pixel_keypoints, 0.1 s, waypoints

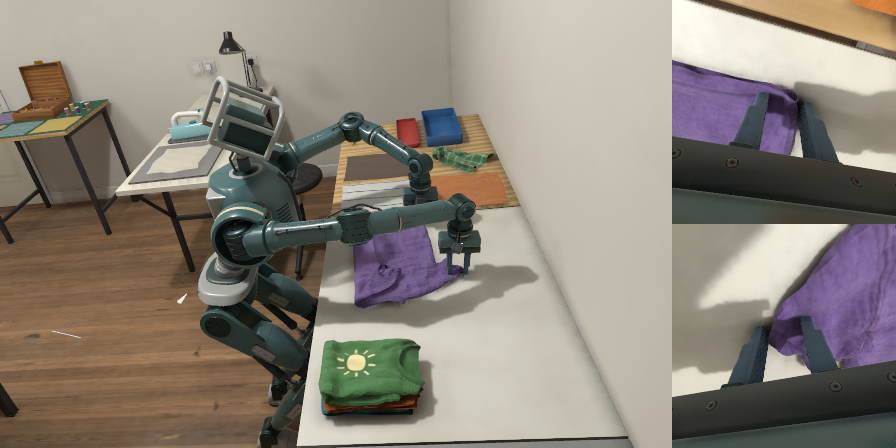R 351 132 1511, 8 85 52, -100 4 9, 35. L 281 -9 1763, 6 85 52, 100 -3 -8, 32. Base. Camera 950, -14 -85 -51

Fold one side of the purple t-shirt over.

R621516501626567501610568501 L581448501587495501574496501 B500500500
